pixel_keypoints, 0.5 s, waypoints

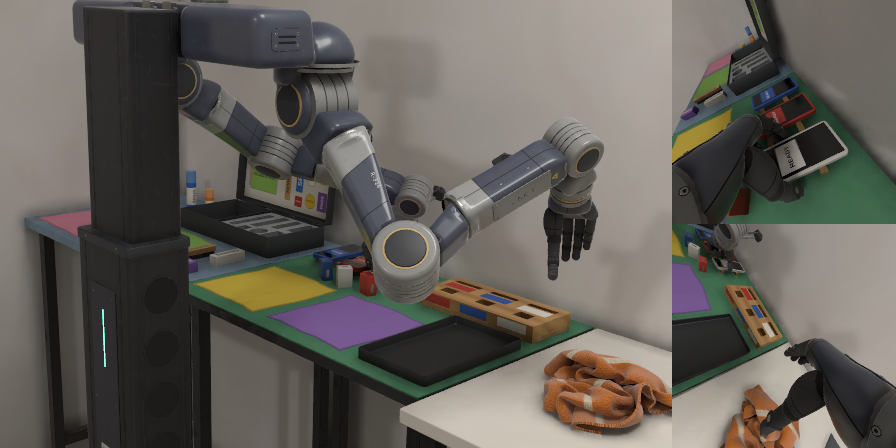R 355 62 1484, -2 97 25, 30 -23 92, 96, tips 15 -12 123, 21 106 124, 4 106 125, -13 107 122, -28 104 102. L 122 103 2018, 15 90 40, 68 20 -71, 74, tips 15 -2 124, 24 -92 125, 6 -92 125, -10 -41 66, -21 -39 60. Base. Camera 628, 2 -97 -25

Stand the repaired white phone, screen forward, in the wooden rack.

R724448500t500500500 L547495500565574505544563495t500488500i499509500m500508499r500500500l500500500 B500500500
